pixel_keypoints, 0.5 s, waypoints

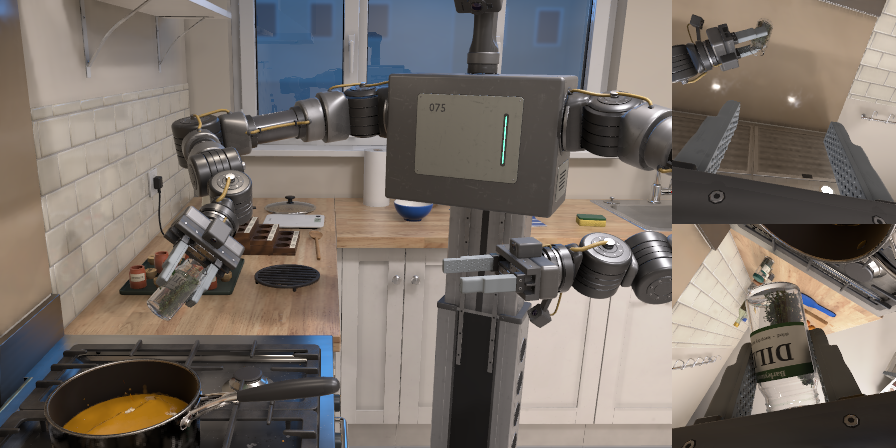R -224 91 874, -23 64 -73, 72 62 32, 42. L 174 72 858, -99 6 -11, 12 26 -96, 70. Base. Camera 1496, 1 -97 -26

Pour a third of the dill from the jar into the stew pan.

R432442520419530541454532534 L602556539526578547519548543 B500500500
